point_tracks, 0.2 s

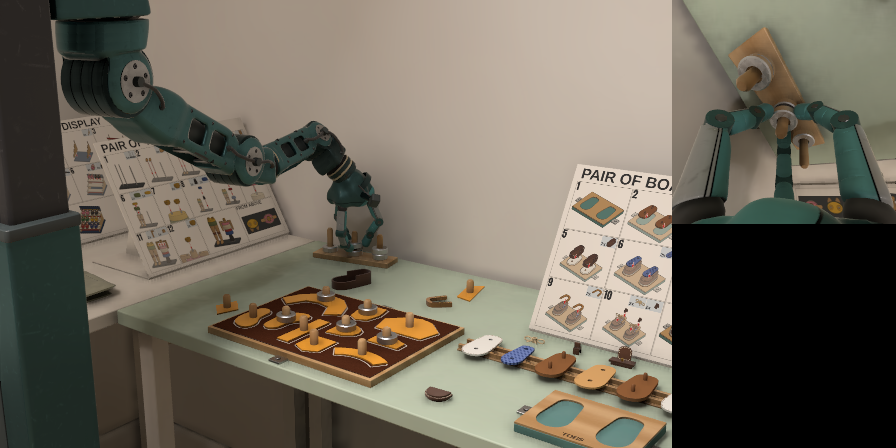R 39 38 1924, 8 92 38, -100 9 -1, 28, tips 0 -23 152, 19 11 151, -19 11 152. Base. Camera 1349, -1 -96 -27
0: (349.1, 188.1, 1.878)
1: (364.4, 239.7, 1.924)
2: (342.0, 241.7, 1.924)
3: (0.000, -0.023, 0.152)
4: (0.019, 0.011, 0.151)
5: (-0.019, 0.011, 0.152)
base: (0.000, 0.000, 0.000)

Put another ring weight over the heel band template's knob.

0: (349.1, 175.8, 1.871)
1: (361.0, 228.2, 1.917)
2: (345.3, 229.6, 1.916)
3: (0.000, -0.015, 0.148)
4: (0.009, 0.005, 0.146)
5: (-0.008, 0.004, 0.147)
